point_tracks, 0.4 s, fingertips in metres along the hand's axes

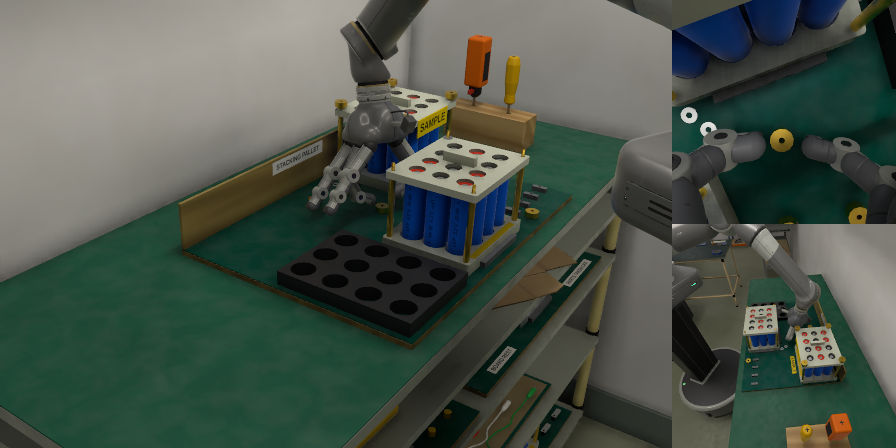R 83 -42 1376, 10 97 21, -86 19 -48, 32, tips 0 -29 158, 30 125 157, 0 26 160, -30 125 157. Base. Camera 623, 2 -89 -45
0: (375.9, 132.0, 1.350)
1: (393.6, 196.9, 1.388)
2: (369.4, 202.0, 1.363)
3 thumb: (0.000, -0.029, 0.158)
4 index: (0.030, 0.125, 0.157)
5 middle: (0.000, 0.026, 0.160)
6 ring: (-0.030, 0.125, 0.157)
base: (0.000, 0.000, 0.000)

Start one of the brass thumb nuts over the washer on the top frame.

0: (375.4, 141.5, 1.358)
1: (390.5, 206.3, 1.394)
2: (371.4, 210.5, 1.374)
3 thumb: (0.000, -0.022, 0.158)
4 index: (0.030, 0.124, 0.158)
5 middle: (0.000, 0.021, 0.160)
6 ring: (-0.030, 0.124, 0.157)
